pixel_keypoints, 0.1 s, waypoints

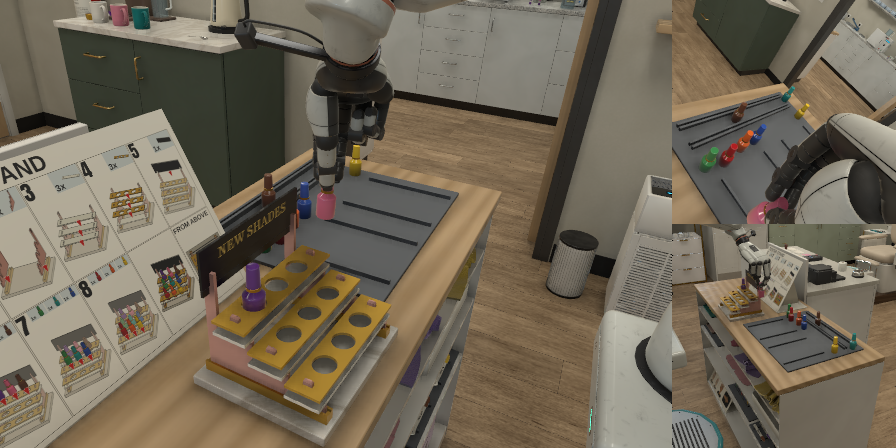R -12 -75 757, -7 86 50, 7 -49 87, 6, tips 21 52 177, 34 78 178, 9 80 178, -15 61 79, -31 59 72. Base. Camera 509, 4 -87 -49

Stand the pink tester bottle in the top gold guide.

R495314437489448443492439438t500510497i499496498m500494498r500500499l501500500 B501501500
